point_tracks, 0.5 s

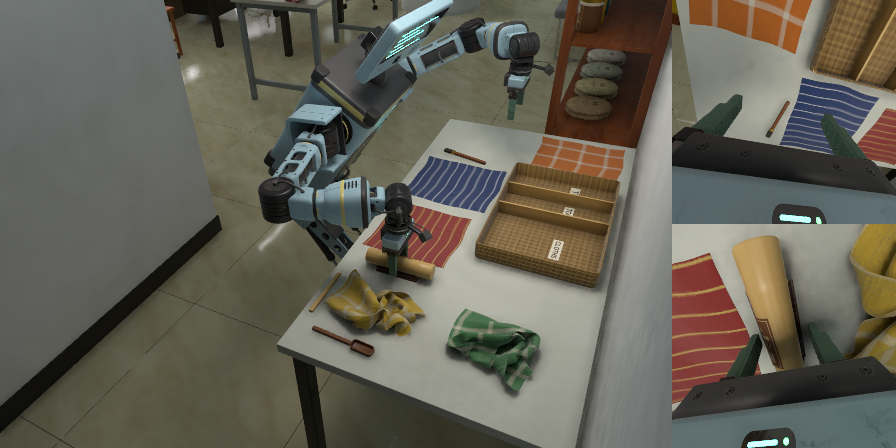R 171 107 1499, 7 79 61, -46 56 -68, 65. L 587 -379 1793, 7 80 60, -47 56 -69, 110. Base. Camera 1825, -7 -80 -60
0: (397.3, 227.4, 1.426)
1: (403.4, 252.6, 1.528)
2: (391.4, 271.7, 1.470)
10: (519.4, 71.9, 1.721)
11: (509.6, 115.6, 1.748)
12: (519.1, 99.3, 1.838)
base: (0.000, 0.000, 0.000)

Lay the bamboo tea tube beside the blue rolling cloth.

0: (397.3, 227.4, 1.426)
1: (402.7, 253.7, 1.525)
2: (392.1, 270.5, 1.473)
10: (519.4, 72.0, 1.721)
11: (509.6, 115.7, 1.748)
12: (519.2, 99.3, 1.838)
